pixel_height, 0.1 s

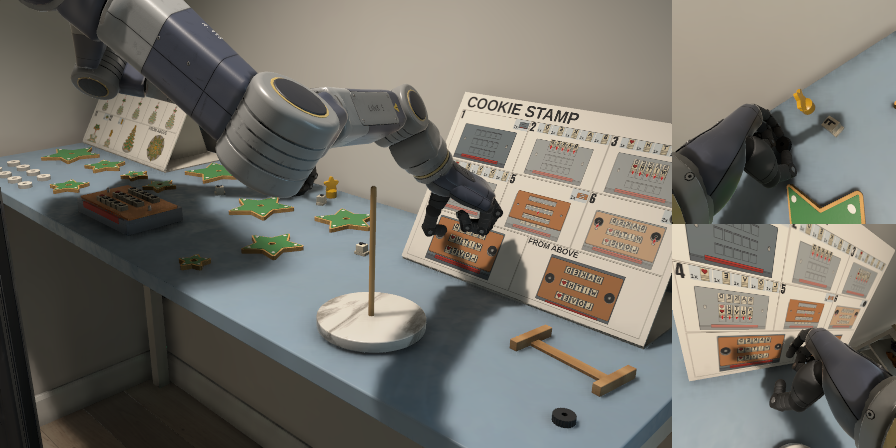R 184 386 1003, -2 98 22, 99 -1 13, 23, tips 17 20 106, 17 74 107, 6 44 74, -10 40 66, -21 39 60. L -81 475 1479, 0 100 1, -62 0 -78, 11, tips 17 -28 106, 18 -64 107, 6 -43 71, -10 -40 63, -21 -39 57. Base. Camera 473, 0 34 94, 100 0 0

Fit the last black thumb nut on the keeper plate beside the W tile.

R491246088496505499501t500500500i500500500m500500500r500500500l500500500 L297190009500500500489t501491497i502510496m500500497r500500497l501499498 B500500500
